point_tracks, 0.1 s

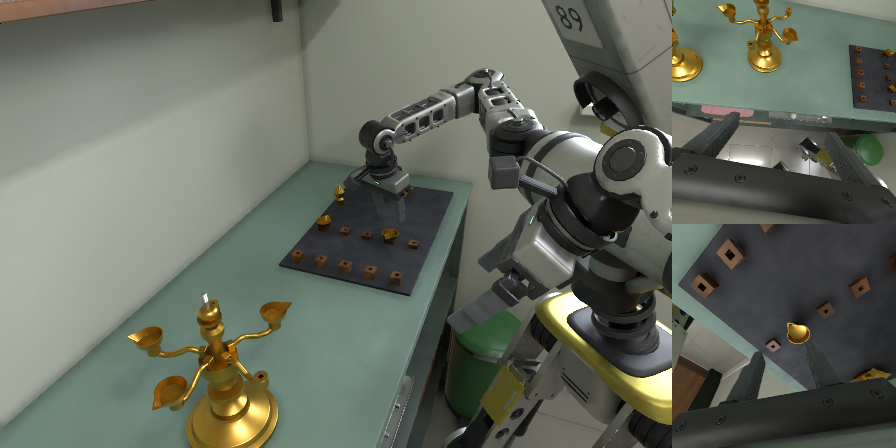R 131 -27 1098, 21 75 63, -67 -36 65, 51. L 161 73 523, -47 57 67, 50 -46 74, 110. Base. Camera 665, -3 -86 -52
0: (382.2, 170.9, 1.022)
1: (401.0, 217.1, 1.074)
2: (378.8, 206.9, 1.121)
10: (560.8, 228.4, 0.442)
11: (490.4, 258.0, 0.571)
12: (459.3, 322.4, 0.475)
base: (0.000, 0.000, 0.000)

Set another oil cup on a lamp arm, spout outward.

0: (382.2, 175.5, 1.057)
1: (401.0, 219.0, 1.112)
2: (378.7, 209.4, 1.157)
10: (560.4, 228.4, 0.442)
11: (490.1, 258.0, 0.570)
12: (459.0, 322.5, 0.475)
